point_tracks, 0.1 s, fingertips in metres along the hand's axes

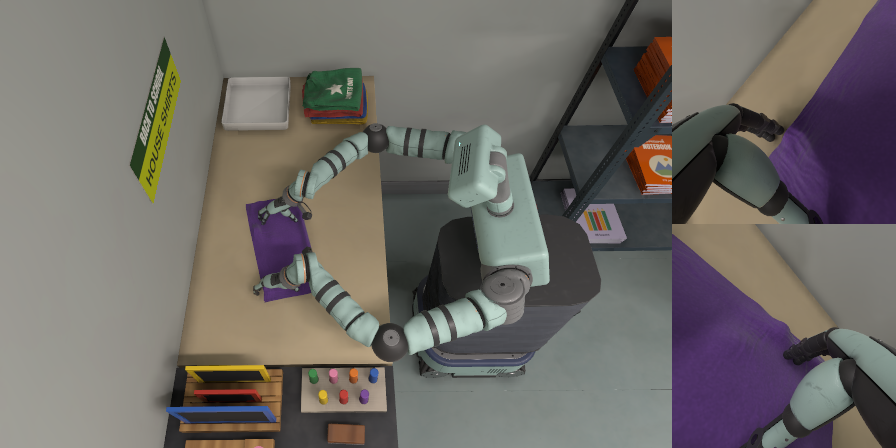R -183 -10 1547, -1 51 86, -100 3 -3, 81, tips 13 -15 101, 18 88 104, 3 94 105. L -176 194 1426, -1 51 86, 100 0 1, 81, tips 13 22 98, 18 -90 104, 3 -93 105. Base. Camera 2129, -1 -52 -86
0: (273.8, 198.8, 1.444)
1: (293.4, 219.3, 1.549)
2: (261.7, 220.2, 1.546)
3 thumb: (0.013, -0.015, 0.101)
4 index: (0.018, 0.088, 0.104)
5 middle: (0.003, 0.094, 0.105)
10: (270.5, 271.7, 1.323)
11: (292.1, 289.1, 1.426)
12: (257.7, 289.2, 1.425)
13 thumb: (0.013, 0.022, 0.098)
14 index: (0.018, -0.090, 0.104)
15 middle: (0.003, -0.093, 0.105)
base: (0.000, 0.000, 0.000)

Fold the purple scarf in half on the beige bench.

0: (273.0, 198.7, 1.445)
1: (292.6, 219.3, 1.549)
2: (261.0, 220.2, 1.546)
3 thumb: (0.013, -0.011, 0.103)
4 index: (0.018, 0.090, 0.104)
5 middle: (0.004, 0.091, 0.105)
10: (269.3, 272.1, 1.323)
11: (290.9, 289.5, 1.427)
12: (256.6, 289.6, 1.426)
13 thumb: (0.012, 0.011, 0.103)
15 middle: (0.003, -0.090, 0.105)
